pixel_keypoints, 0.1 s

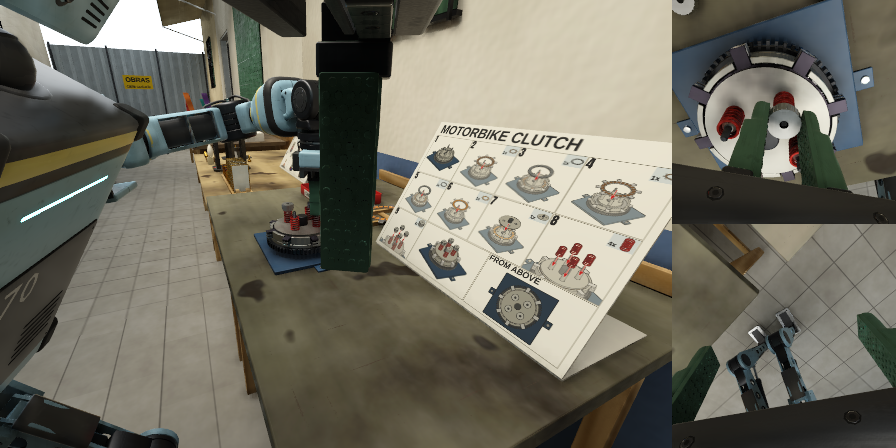R -4 29 76, -1 93 36, -14 36 -92, 110. L -41 -36 663, -2 93 36, -9 36 -93, 24. Base. Camera 307, 1 -93 -36

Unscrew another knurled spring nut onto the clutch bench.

R465026502 L479386499482476511477470489
